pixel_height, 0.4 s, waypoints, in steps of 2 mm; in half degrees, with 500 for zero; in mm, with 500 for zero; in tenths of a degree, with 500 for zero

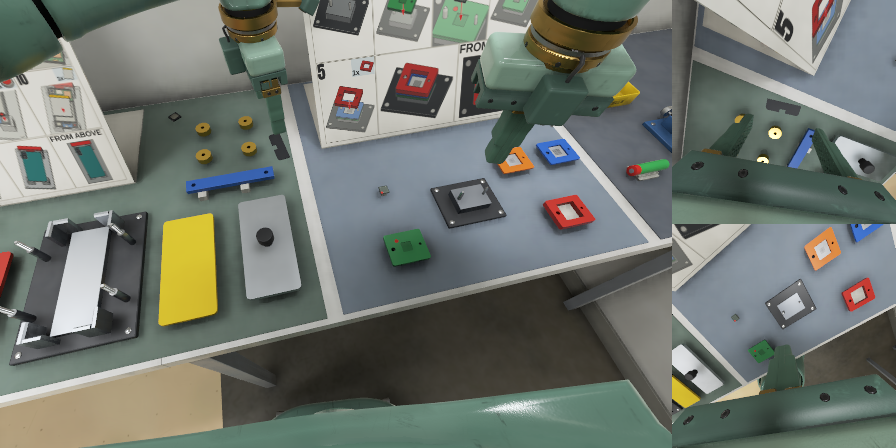R 188 273 260, 0 100 0, 99 1 -11, 0. L -107 345 423, 0 100 0, 38 0 -92, 82. Base. Camera 1257, 0 86 51, 100 0 0

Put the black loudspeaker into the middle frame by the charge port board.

R497150492500500500501 L277141416500501500500 B500500500
